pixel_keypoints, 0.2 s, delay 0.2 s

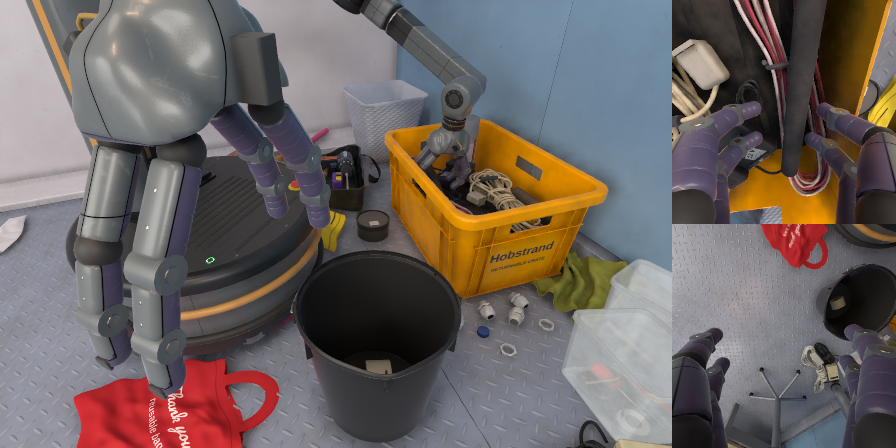R -74 29 291, 5 83 56, 45 -52 73, 151, tips 22 -87 176, 22 87 176, -22 87 176, -22 -87 176. L 305 -129 1184, -4 74 67, -99 4 -10, 70, tips 22 50 176, 22 -39 176, -22 -39 176, -22 39 176. Camera 751, -5 -83 -56

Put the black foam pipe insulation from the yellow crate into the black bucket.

R358313500t500500500i500500500m500500500r500500500 L610383497589434498606436496t500480500i500519500m500519500r500481500
